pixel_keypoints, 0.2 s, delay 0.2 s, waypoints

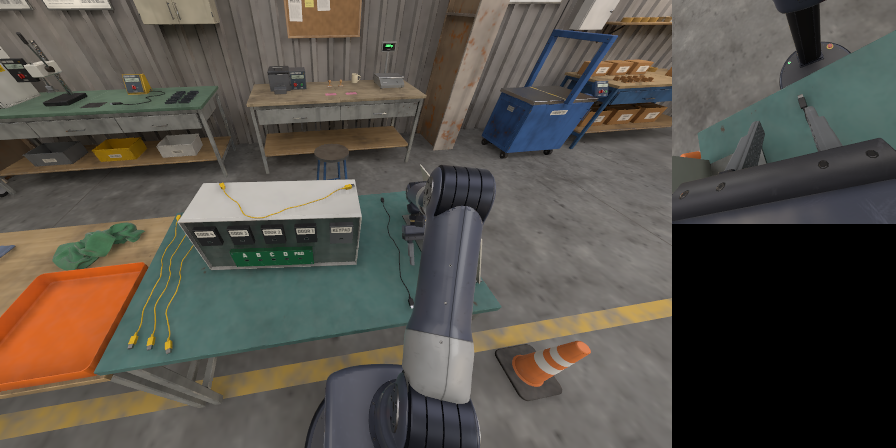R 283 121 736, 7 99 7, -99 7 7, 54. Base. Head 0 45. Camera 760, 0 -71 -70

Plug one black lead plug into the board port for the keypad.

R580537559591591525569589525 B501500500 E505499
